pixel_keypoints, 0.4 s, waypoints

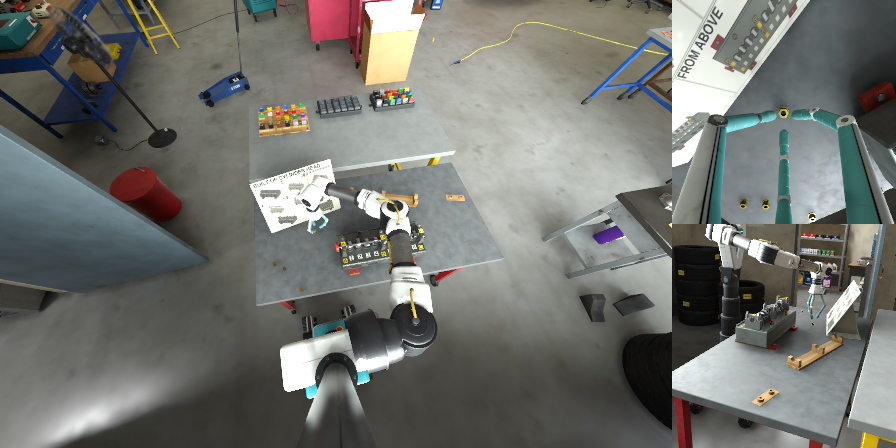R -107 16 1210, 0 45 89, 57 73 -38, 28, tips 0 -20 199, 18 10 199, -18 10 199. Base. Camera 1138, 0 -46 -89

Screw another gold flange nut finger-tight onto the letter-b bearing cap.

R478493533478503530482513530t500501500i500500500m500500500 B500500500
